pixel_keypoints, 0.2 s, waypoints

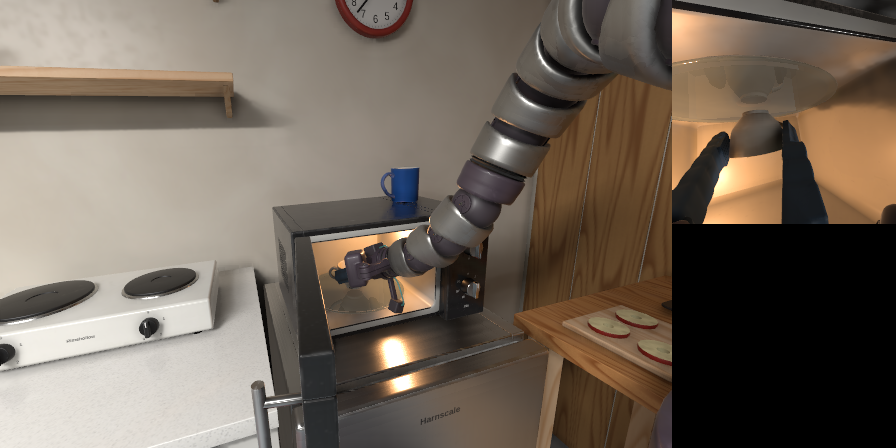R 15 136 792, -54 29 79, -78 18 -60, 87. Camera 1274, -4 -97 -23

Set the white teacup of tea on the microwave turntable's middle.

R531561507517566502489580514
